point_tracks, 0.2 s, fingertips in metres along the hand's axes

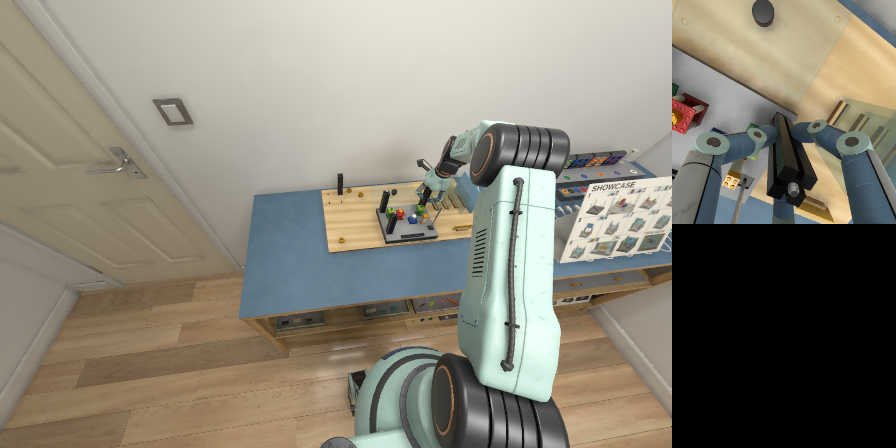R 364 -113 909, -4 44 90, 99 -11 9, 19, tips 0 -16 145, 16 7 145, -17 9 145. Base. Head -7 53. Camera 764, 0 -60 -80
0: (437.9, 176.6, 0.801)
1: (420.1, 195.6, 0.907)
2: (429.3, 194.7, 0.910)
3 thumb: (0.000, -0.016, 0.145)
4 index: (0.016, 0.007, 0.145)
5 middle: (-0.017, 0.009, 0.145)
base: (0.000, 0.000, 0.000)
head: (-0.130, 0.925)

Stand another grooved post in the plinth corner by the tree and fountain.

0: (437.5, 177.5, 0.804)
1: (421.4, 196.1, 0.911)
2: (427.1, 195.6, 0.913)
3 thumb: (0.000, -0.006, 0.140)
4 index: (-0.002, -0.001, 0.135)
5 middle: (0.001, 0.000, 0.136)
